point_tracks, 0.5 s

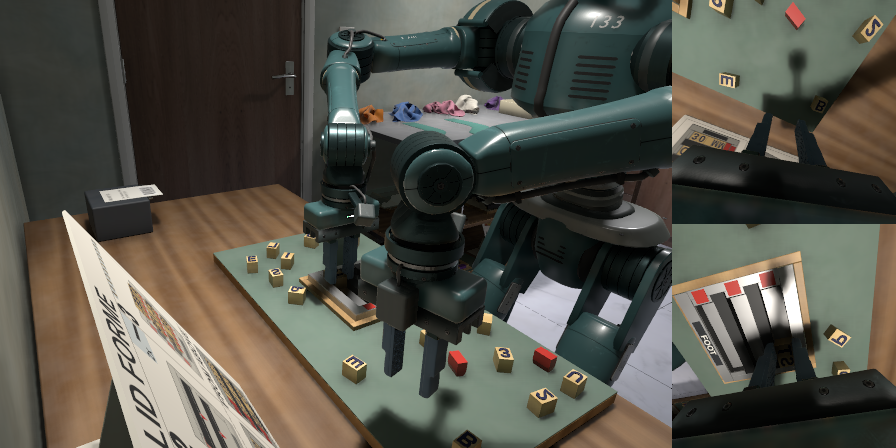R 5 78 766, -4 92 39, -84 18 -52, 23. L 76 149 480, -2 92 38, 72 28 -64, 33. Base. Camera 423, 4 -92 -39
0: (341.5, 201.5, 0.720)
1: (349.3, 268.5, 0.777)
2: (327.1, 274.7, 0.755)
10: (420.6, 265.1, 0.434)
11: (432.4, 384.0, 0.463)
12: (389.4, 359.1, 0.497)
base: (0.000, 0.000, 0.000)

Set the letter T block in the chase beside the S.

0: (341.3, 201.4, 0.721)
1: (352.8, 267.3, 0.782)
2: (322.8, 275.7, 0.752)
10: (420.4, 265.1, 0.435)
11: (432.3, 383.9, 0.464)
12: (389.2, 359.0, 0.497)
